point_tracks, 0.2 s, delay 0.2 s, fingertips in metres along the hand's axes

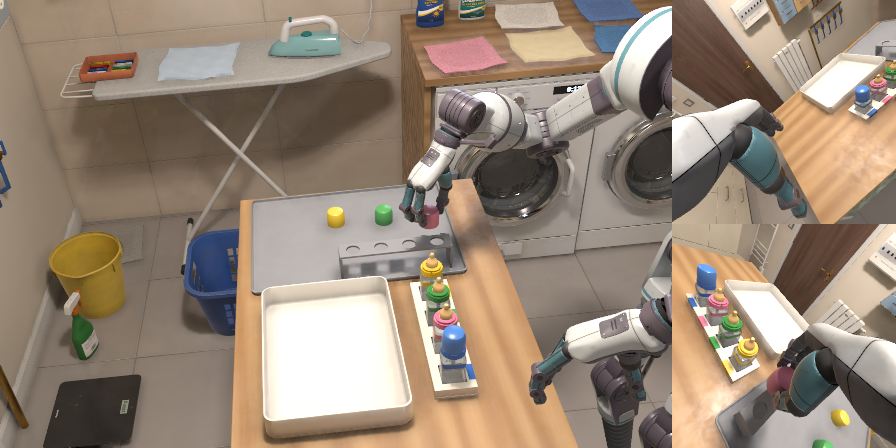R 221 -27 1819, 8 79 61, -82 39 -41, 40, tips 22 28 153, 34 87 154, 8 88 154. L 380 248 1154, 6 80 60, 99 3 -14, 119, tips 21 14 152, 30 -130 154, 6 -130 154. Base. Camera 1268, -6 -80 -60
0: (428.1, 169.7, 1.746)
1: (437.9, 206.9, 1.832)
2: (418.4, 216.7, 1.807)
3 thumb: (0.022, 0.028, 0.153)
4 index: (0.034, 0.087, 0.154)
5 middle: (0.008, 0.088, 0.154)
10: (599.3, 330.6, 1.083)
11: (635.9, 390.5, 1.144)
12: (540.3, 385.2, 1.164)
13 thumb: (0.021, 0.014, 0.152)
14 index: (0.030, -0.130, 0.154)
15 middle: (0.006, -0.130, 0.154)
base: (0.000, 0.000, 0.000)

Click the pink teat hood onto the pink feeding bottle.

0: (434.7, 185.4, 1.651)
1: (441.8, 225.1, 1.733)
2: (427.3, 233.5, 1.713)
3 thumb: (0.024, 0.057, 0.145)
4 index: (0.032, 0.073, 0.151)
5 middle: (0.008, 0.073, 0.149)
10: (599.4, 331.0, 1.083)
11: (635.9, 390.8, 1.145)
12: (540.3, 385.4, 1.164)
